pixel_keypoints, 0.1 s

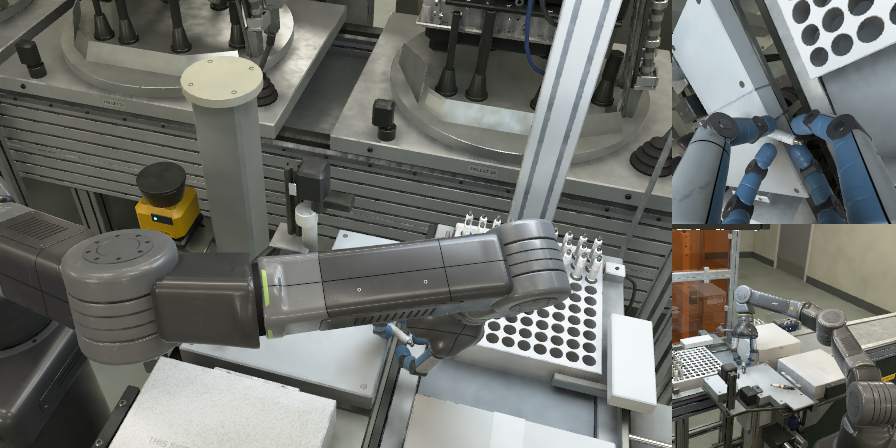R 86 137 841, -35 39 85, -7 90 -44, 27, tips 0 -21 146, 21 0 146, 0 22 147, -22 0 147. Camera 1568, 1 -72 -69

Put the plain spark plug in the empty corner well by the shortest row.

R626647502569635501566696504t500501500i500500500m500500500r500501500
